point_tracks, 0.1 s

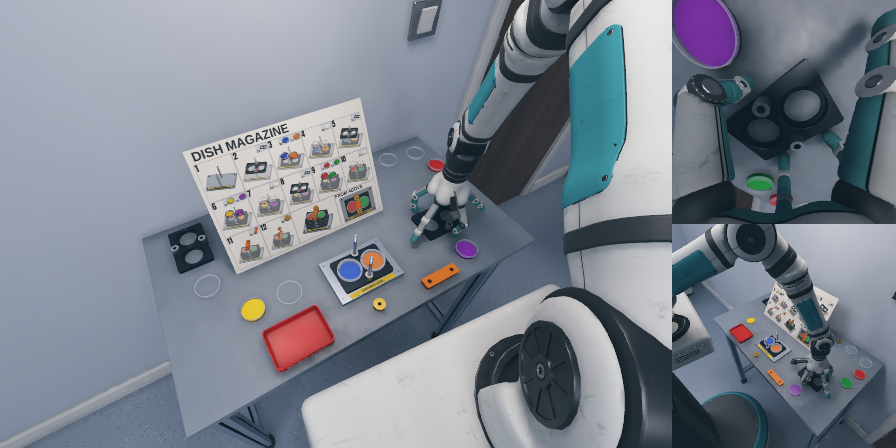R 277 -21 876, 0 62 78, -47 -69 55, 110, tips 0 -63 146, 112 -37 129, 37 51 147, -37 51 146, -113 -37 129. Base. Camera 687, 0 -62 -78
0: (450.4, 183.2, 0.782)
1: (454.2, 232.3, 0.840)
2: (423.0, 199.6, 0.911)
3: (0.000, -0.063, 0.146)
4: (0.112, -0.037, 0.129)
5: (0.037, 0.051, 0.147)
6: (-0.037, 0.051, 0.146)
7: (-0.113, -0.037, 0.129)
base: (0.000, 0.000, 0.000)

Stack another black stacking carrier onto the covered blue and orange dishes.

0: (450.4, 183.2, 0.782)
1: (451.9, 230.0, 0.845)
2: (425.0, 201.7, 0.907)
3: (0.000, -0.053, 0.146)
4: (0.112, -0.036, 0.130)
5: (0.031, 0.043, 0.147)
6: (-0.031, 0.042, 0.146)
